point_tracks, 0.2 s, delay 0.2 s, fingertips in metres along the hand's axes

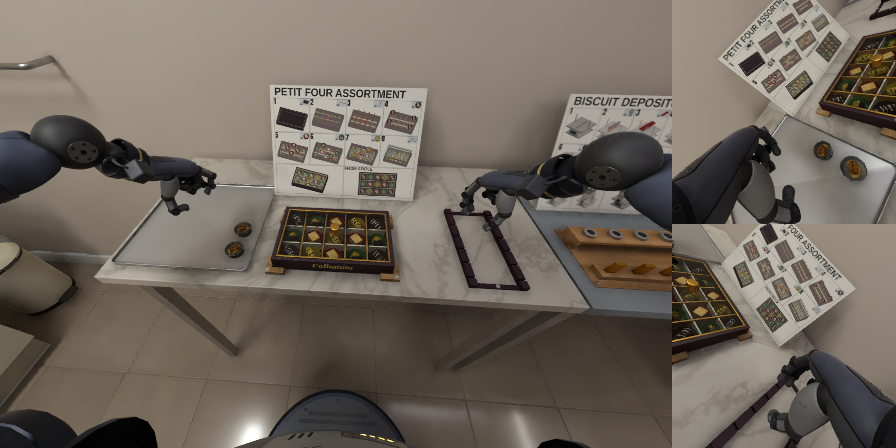R 306 -17 509, 0 67 74, -36 -69 62, 41, tips 15 19 124, 24 74 125, 6 75 125, -10 40 66, -21 39 59. L -312 -48 539, 0 67 75, -48 65 -58, 28, tips 16 -17 107, 16 -77 108, 6 -44 74, -10 -40 66, -22 -39 60. Base. Head 2 48. Camera 488, 0 -67 -74
0: (507.3, 168.2, 0.420)
1: (487.9, 225.0, 0.490)
2: (467.2, 206.0, 0.528)
3 thumb: (0.015, 0.019, 0.124)
4 index: (0.024, 0.074, 0.125)
5 middle: (0.006, 0.075, 0.125)
6 ring: (-0.010, 0.040, 0.066)
7 little: (-0.021, 0.039, 0.059)
10: (170.4, 155.3, 0.449)
11: (188.7, 208.3, 0.525)
12: (206.2, 195.5, 0.553)
13 thumb: (0.016, -0.017, 0.107)
14 index: (0.016, -0.077, 0.108)
15 middle: (0.006, -0.044, 0.074)
16 ring: (-0.010, -0.040, 0.066)
17 little: (-0.022, -0.039, 0.060)
base: (0.000, 0.000, 0.000)
head: (0.039, 0.837)

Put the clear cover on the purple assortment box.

done
